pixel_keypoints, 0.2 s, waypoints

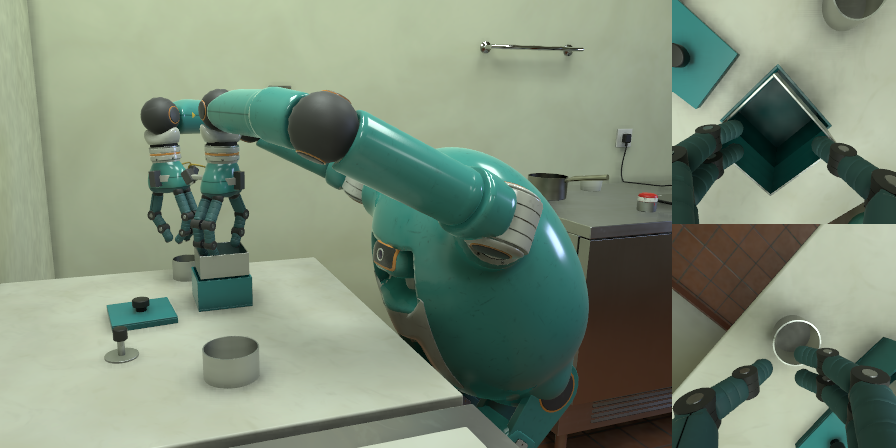R -322 21 1185, 8 98 18, 90 1 -43, 18, tips 0 -19 145, 12 17 146, -12 17 146. L -200 35 1057, -2 98 22, 43 -19 88, 60, tips 0 33 145, 12 -44 147, -12 -44 147. Base. Camera 375, 1 -97 -22

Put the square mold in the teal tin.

R332425500333514499346514501t500500499i500500500m500500500 L387443504411529530362556475t500551491i500454488m500454488 B500500500
